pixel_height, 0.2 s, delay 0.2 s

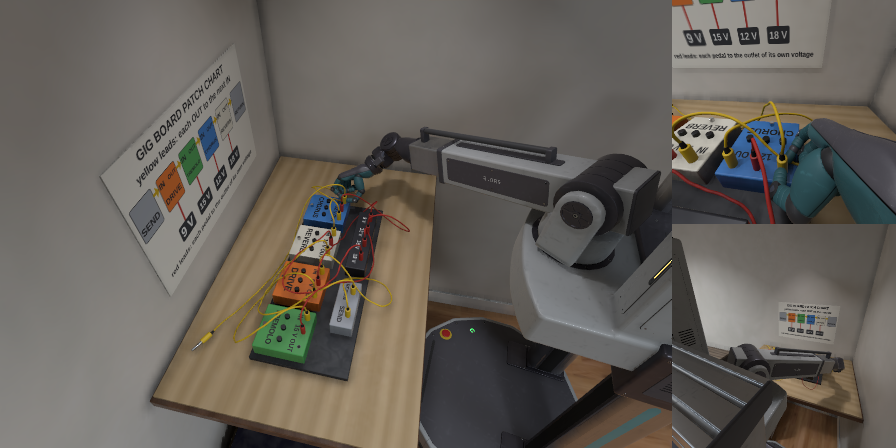R 15 834 888, -22 78 -58, -92 3 39, 0, tips 20 36 105, 20 58 101, 7 32 70, -8 29 64, -17 31 56. Base. Camera 902, -1 72 69, 100 1 0

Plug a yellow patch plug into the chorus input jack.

R343201071500500500501t500520487i503484491r500500499l501500501 B500500500
